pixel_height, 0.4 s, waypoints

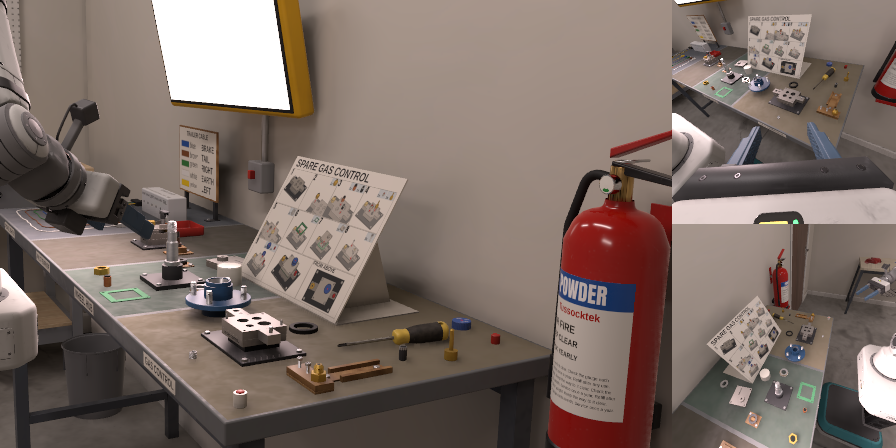R -271 206 1060, 34 52 78, 91 5 -42, 65. Camera 465, 1 18 98, 100 -3 0

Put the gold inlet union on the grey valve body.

R150236240481435502469
